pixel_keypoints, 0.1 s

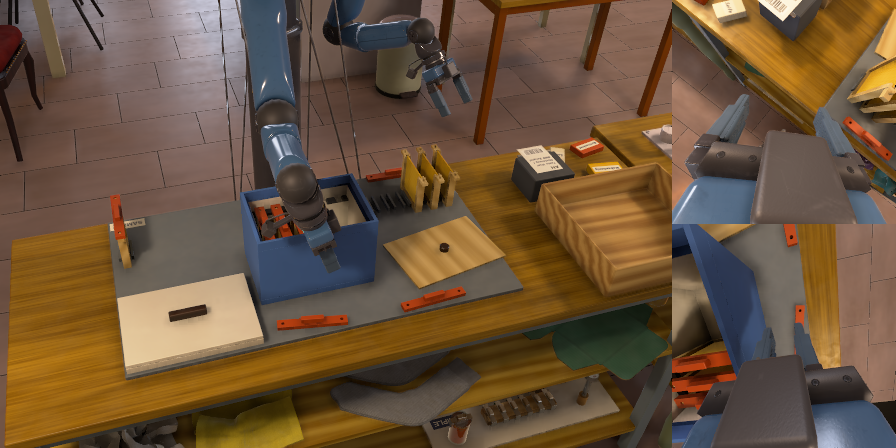R -14 74 1501, 27 67 69, 30 62 -72, 30. L 336 -334 2029, 46 87 17, -68 47 -57, 94. Base. Camera 1200, 2 -76 -65

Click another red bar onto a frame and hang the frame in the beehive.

R472499500488546499493568502 L598263503603334504627311504 B500500500
